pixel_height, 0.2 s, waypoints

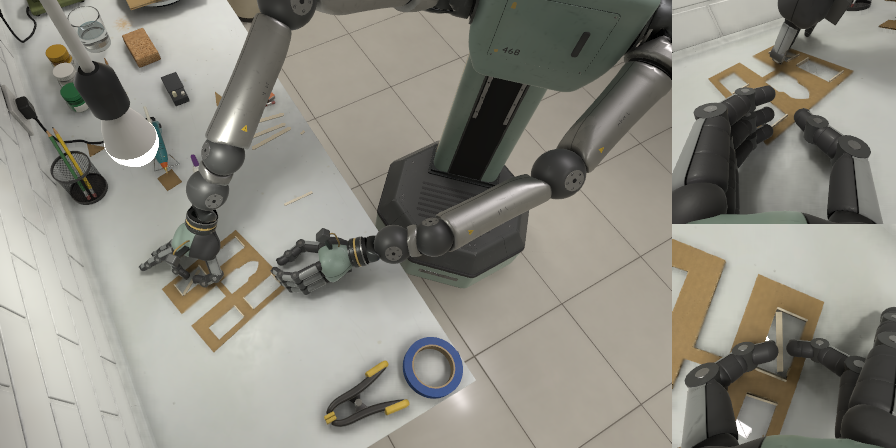R -294 957 359, -30 85 -43, -92 -13 37, 7, tips 0 -15 128, 23 94 136, 0 10 131, -23 95 136. L -95 928 375, -94 32 -9, -3 21 98, 20, tips 0 20 145, 23 -18 147, 0 -18 147, -23 -18 147. Camera 962, 1 89 46, 100 -1 0

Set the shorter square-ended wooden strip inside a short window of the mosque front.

R189279004500500500502t500499502i500500501m500500500r500500500 L284269027501500499501t500500500i500500500m500500500r500501501
